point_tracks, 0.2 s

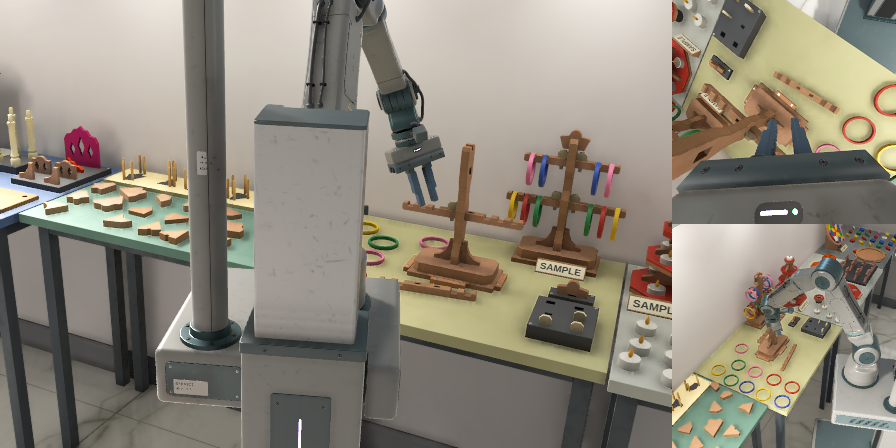R 192 -55 1553, 30 93 21, -92 34 -21, 19. Base. Camera 692, 4 -93 -36
0: (410.1, 142.4, 1.528)
1: (434.2, 193.6, 1.557)
2: (417.7, 199.9, 1.548)
base: (0.000, 0.000, 0.000)

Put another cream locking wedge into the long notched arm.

0: (416.7, 147.1, 1.509)
1: (437.3, 200.4, 1.540)
2: (419.4, 205.2, 1.536)
